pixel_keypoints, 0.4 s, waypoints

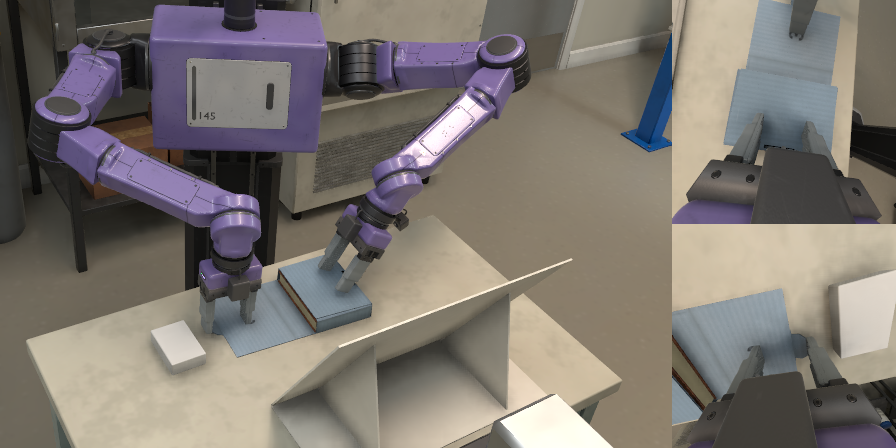R -189 164 1445, -14 82 56, -87 17 -46, 62. L -1 92 1519, -52 81 29, -48 -55 69, 56. Camera 1010, 10 -81 -58

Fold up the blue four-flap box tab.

R405555503415632501374644501 L532498502489559502509596502
